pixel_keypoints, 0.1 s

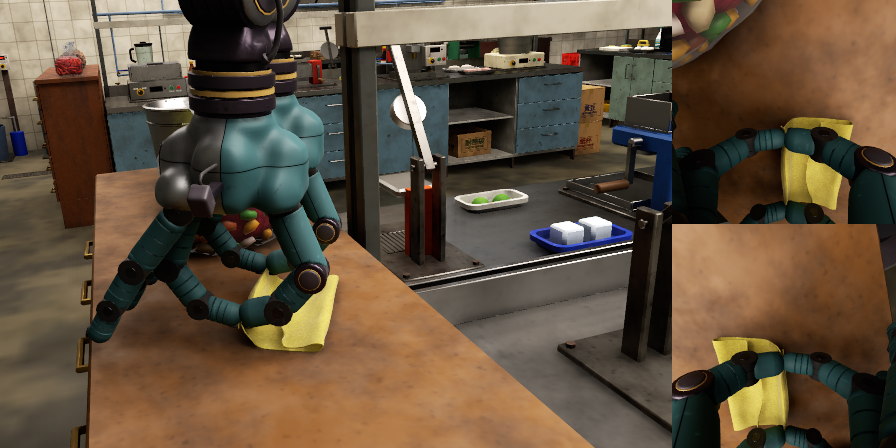R -105 109 700, -2 95 32, -99 -5 10, 0, tips 0 -14 208, 37 144 223, 0 9 211, -37 146 221. L -92 62 837, -1 95 32, 99 5 -10, 0, tips 0 15 208, 37 -146 221, 0 -10 210, -37 -146 221. Camera 1374, -4 -95 -32

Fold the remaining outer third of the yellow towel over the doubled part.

R408483496419639496397636496t500504498i500493504m500494497r500491506 L433430494440563496426561496t500497499i500511507m500506497r500511506
